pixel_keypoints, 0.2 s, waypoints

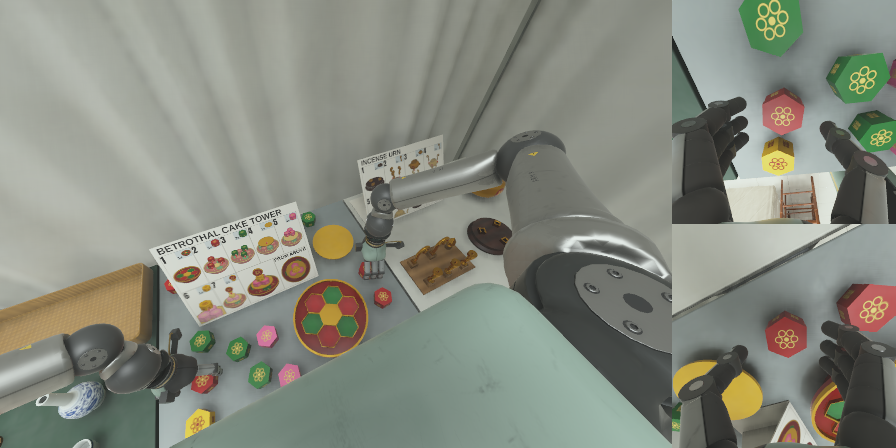R 118 138 799, 0 60 80, 11 79 -60, 83, tips 0 -52 145, 23 49 147, 0 49 147, -23 49 147. L -368 405 593, 0 61 79, 97 -19 15, 83, tips 0 52 145, 23 -49 146, 0 -49 146, -23 -49 146. Base. Camera 789, 0 -61 -79

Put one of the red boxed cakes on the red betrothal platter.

R536531500529540496535574504t500504500i500497500m500497500r500497500 L335720500379719499342734501i500500500m500500500r500500500 B500500500
